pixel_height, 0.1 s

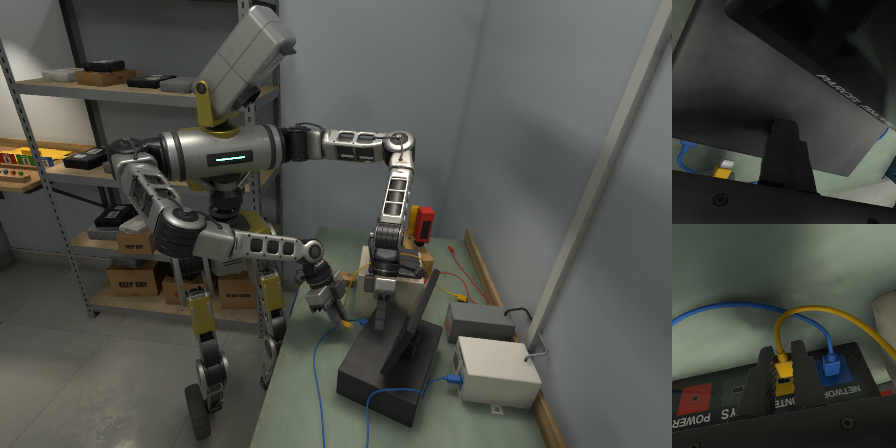R 50 654 695, 45 87 -21, 44 -1 90, 15. L 135 608 645, -5 91 -41, -9 -42 -90, 0. Base. Camera 697, 3 47 88, 100 -5 0

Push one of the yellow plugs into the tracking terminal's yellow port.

R344327031500500500485 L377326080500500500500 B500500500
